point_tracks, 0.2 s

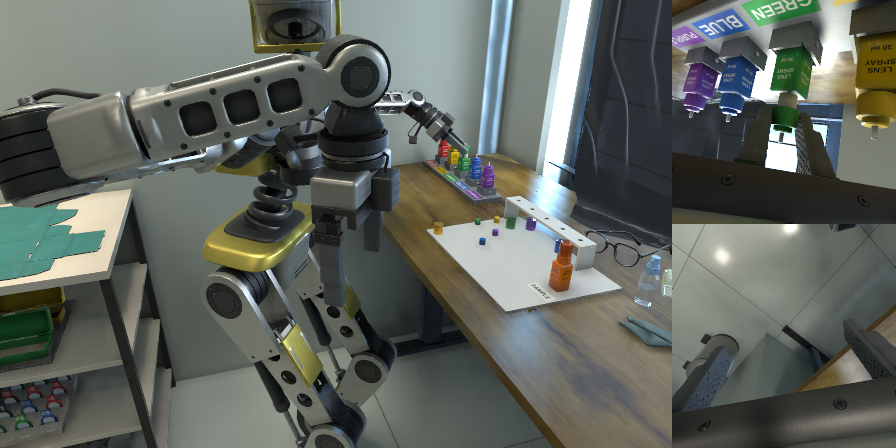R 22 46 546, 3 90 44, 38 -42 82, 110. L 389 -231 1498, 74 67 -1, 39 -42 82, 24. Base. Camera 569, -3 -90 -44
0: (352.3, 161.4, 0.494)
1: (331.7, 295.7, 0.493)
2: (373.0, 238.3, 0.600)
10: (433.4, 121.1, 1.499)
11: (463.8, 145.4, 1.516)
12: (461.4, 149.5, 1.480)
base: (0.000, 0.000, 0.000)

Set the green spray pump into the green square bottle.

0: (352.3, 161.5, 0.494)
1: (331.7, 295.7, 0.493)
2: (373.0, 238.4, 0.600)
10: (433.3, 122.4, 1.501)
11: (463.1, 147.7, 1.508)
12: (461.9, 149.7, 1.491)
